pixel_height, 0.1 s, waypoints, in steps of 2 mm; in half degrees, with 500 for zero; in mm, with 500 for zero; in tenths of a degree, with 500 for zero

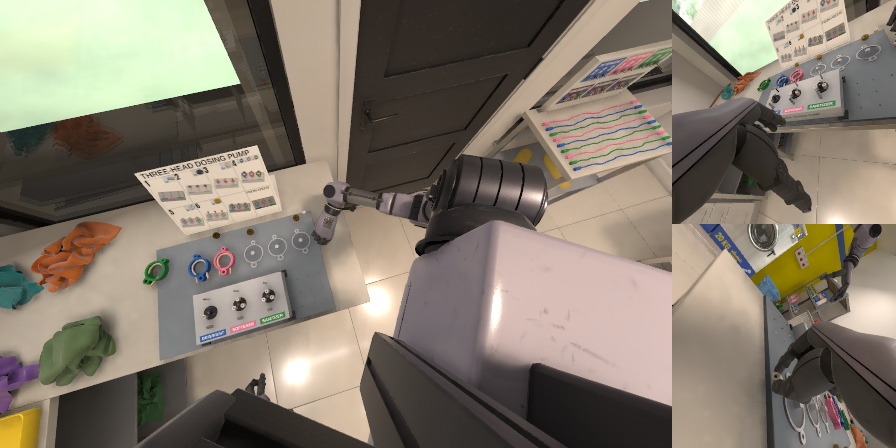R -63 893 226, -42 88 -21, -10 -27 -96, 2, tips 14 34 125, 21 57 126, 5 44 68, -12 41 60, -27 39 54. L -164 710 -249, 0 100 -1, 78 0 -63, 96, tips 15 12 123, 26 -105 124, 5 -106 125, -16 -106 122, -40 -102 103. Base. Camera 1732, 0 95 31, 100 0 0

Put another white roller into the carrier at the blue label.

R317247419494520451499t502506499i499494498m500500500r500500500l500500500 L273396511 B500500500
